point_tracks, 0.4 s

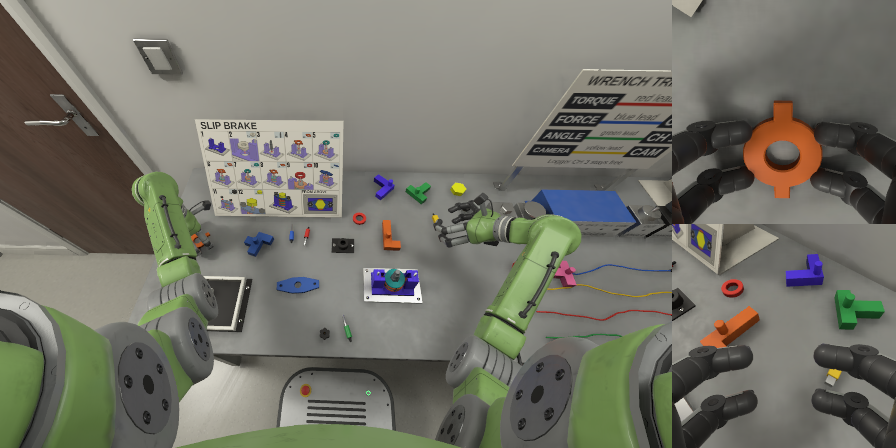R 300 -8 764, -53 -12 84, 73 -57 37, 40, tips 19 -28 131, 18 28 131, -18 28 131, -18 -28 131. L -431 57 870, 0 55 84, 66 63 -41, 40, tips 18 27 130, 18 -29 130, -18 -29 130, -18 28 129. Base. Head 2 57. Camera 757, 0 -55 -84
0: (486.2, 225.8, 0.663)
1: (437.0, 226.4, 0.753)
2: (449.6, 214.0, 0.775)
3: (0.019, -0.028, 0.131)
4: (0.018, 0.028, 0.131)
5: (-0.018, 0.028, 0.131)
6: (-0.018, -0.028, 0.131)
10: (180.5, 219.8, 0.769)
11: (202.6, 247.3, 0.858)
12: (194.0, 234.7, 0.882)
13: (0.018, 0.027, 0.130)
14: (0.018, -0.029, 0.130)
15: (-0.018, -0.029, 0.130)
16: (-0.018, 0.028, 0.129)
base: (0.000, 0.000, 0.000)
head: (0.035, 0.991)

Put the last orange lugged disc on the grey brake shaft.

0: (485.9, 225.6, 0.663)
1: (436.8, 226.3, 0.753)
2: (449.5, 213.9, 0.776)
6: (-0.018, -0.028, 0.130)
10: (178.0, 216.6, 0.755)
11: (199.7, 243.5, 0.846)
12: (193.1, 233.9, 0.865)
13: (0.018, 0.023, 0.129)
14: (0.018, -0.024, 0.129)
15: (-0.018, -0.024, 0.129)
16: (-0.018, 0.024, 0.128)
